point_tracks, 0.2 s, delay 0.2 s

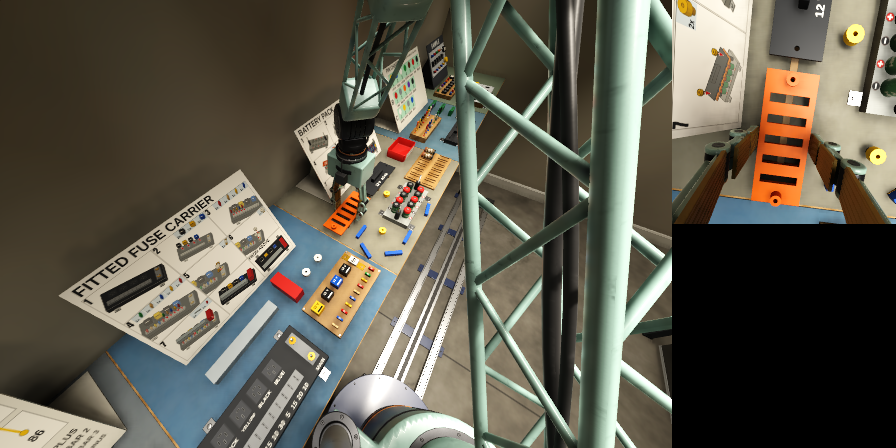R 44 -56 830, 0 60 80, 83 45 -34, 83. Base. Camera 1513, 0 -60 -80
0: (348.5, 183.9, 0.733)
1: (335.5, 202.0, 0.847)
2: (359.0, 213.9, 0.812)
base: (0.000, 0.000, 0.000)

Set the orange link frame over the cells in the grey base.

0: (348.7, 182.6, 0.729)
1: (337.3, 201.8, 0.840)
2: (357.5, 212.0, 0.810)
